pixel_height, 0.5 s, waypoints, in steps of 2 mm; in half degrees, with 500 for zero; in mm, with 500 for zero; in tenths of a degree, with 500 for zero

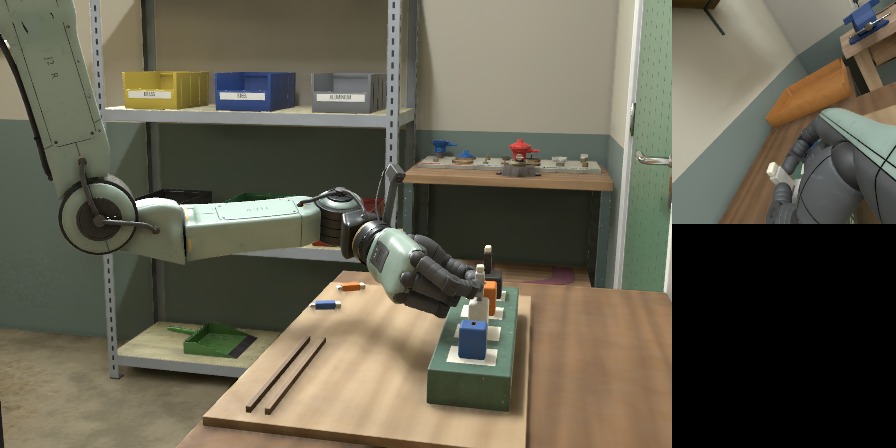R 191 287 1003, 91 34 -23, -24 1 -97, 5, tips 22 38 129, 25 70 131, 8 54 76, -14 52 67. Base. Camera 1201, 0 20 98, 100 -1 0

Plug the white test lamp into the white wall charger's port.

R481293454500500500496t501504499i501495498m500499500r500500500 B500500500
